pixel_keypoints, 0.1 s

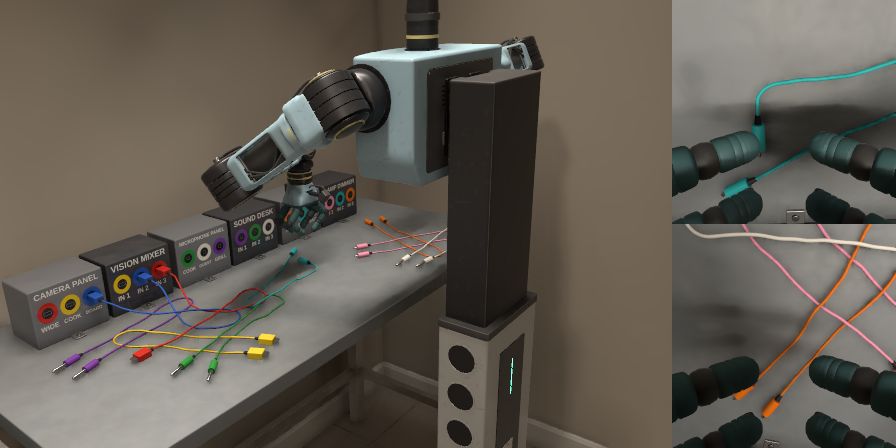R 200 -108 1798, 4 94 33, -42 31 -85, 24, tips 19 -20 109, 19 20 109, -19 20 109, -19 -20 109. L -81 27 1587, 3 94 33, -68 26 -68, 24, tips 19 20 109, 19 -20 109, -19 -20 109, -19 20 109. Base. Camera 641, -4 -94 -33

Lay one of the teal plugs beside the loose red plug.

R570377498574436500567444497t500500500i500500500m500500500r500500500 L463444499460518500471512497t500500500i500500500r500500500 B500472500
